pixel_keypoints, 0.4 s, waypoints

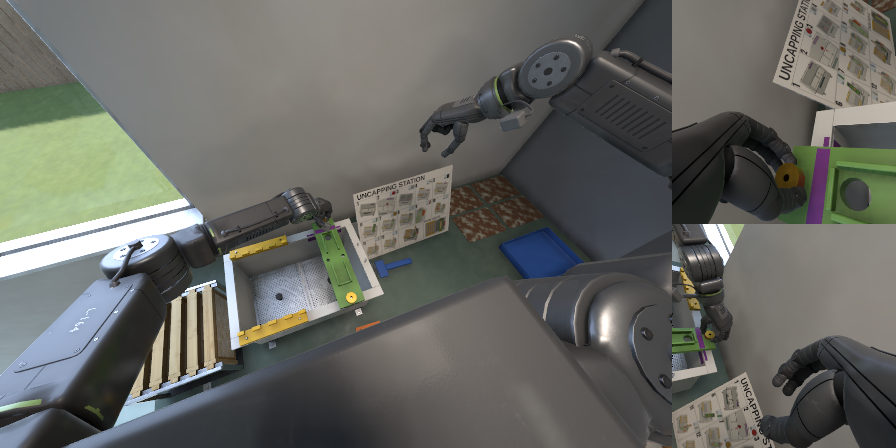R 216 -162 483, 0 54 84, -81 -49 31, 27, tips 12 19 104, 20 59 105, 5 59 105, -8 34 56, -18 33 50. L -42 -9 724, -3 57 82, -46 72 -52, 19, tips 13 -23 104, 20 -54 105, 5 -56 104, -9 -36 47, -18 -35 42. Base. Head -19 57. Camera 866, 0 -54 -84

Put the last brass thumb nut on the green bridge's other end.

R625300503609393501588380502t500500500i500499500m500500500r500500499l500500499 L485458498482496508489492490t500487496i499505499m501507498r500500500l500500500 B499500500 E500500
